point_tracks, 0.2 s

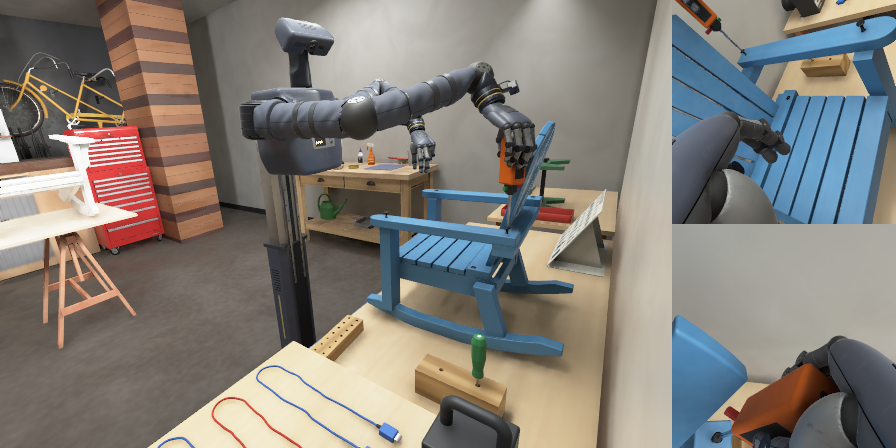R 412 -145 764, 7 96 28, 39 23 -89, 36, tips 20 21 124, 20 72 125, 3 72 126, -13 62 120, -28 67 109. L 310 -212 1230, 8 95 30, -13 -29 95, 73, tips 15 -3 125, 23 -90 126, 6 -91 125, -10 -40 66, -22 -40 59. Base. Camera 664, -7 -95 -30
0: (516.2, 106.0, 0.730)
1: (501.9, 159.8, 0.789)
2: (522.7, 161.3, 0.739)
3: (0.020, 0.021, 0.124)
4: (0.020, 0.072, 0.125)
5: (0.003, 0.072, 0.126)
6: (-0.013, 0.062, 0.120)
7: (-0.028, 0.067, 0.109)
10: (417.9, 133.4, 1.194)
11: (413.5, 165.0, 1.274)
12: (422.7, 168.1, 1.186)
13: (0.015, -0.003, 0.125)
14: (0.023, -0.090, 0.126)
15: (0.006, -0.091, 0.125)
16: (-0.010, -0.040, 0.066)
17: (-0.022, -0.040, 0.059)
base: (0.000, 0.000, 0.000)

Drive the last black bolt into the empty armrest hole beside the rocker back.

0: (516.8, 110.5, 0.731)
1: (504.7, 164.1, 0.783)
2: (519.8, 165.5, 0.747)
3: (0.020, 0.050, 0.115)
4: (0.020, 0.053, 0.120)
5: (0.003, 0.063, 0.124)
6: (-0.012, 0.061, 0.120)
7: (-0.027, 0.067, 0.109)
10: (418.5, 133.5, 1.192)
11: (414.0, 165.1, 1.272)
12: (423.3, 168.3, 1.184)
13: (0.015, -0.002, 0.125)
16: (-0.010, -0.041, 0.066)
17: (-0.021, -0.039, 0.059)
